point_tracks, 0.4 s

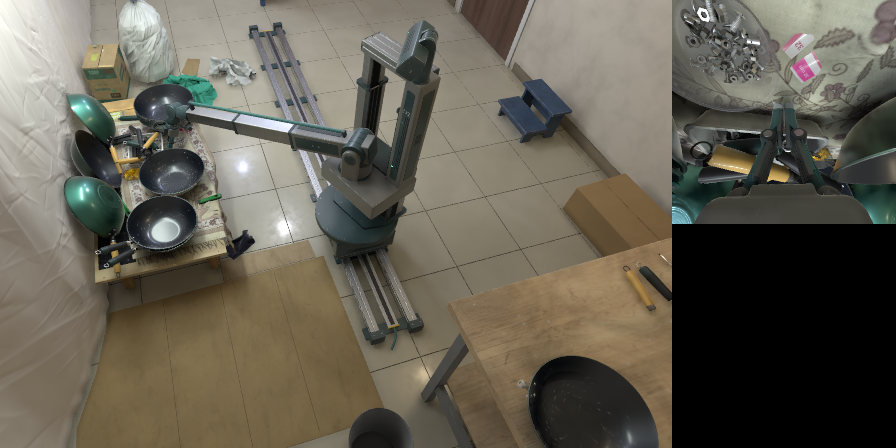R -904 -424 2505, -34 70 63, 50 70 -50, 1. Base. Camera 1827, 5 -61 -79
0: (171.4, 126.8, 2.429)
1: (168.1, 143.8, 2.510)
2: (169.4, 146.3, 2.500)
base: (0.000, 0.000, 0.000)

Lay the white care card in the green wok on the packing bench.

0: (174.5, 116.3, 2.357)
1: (171.0, 134.2, 2.438)
2: (172.3, 136.6, 2.428)
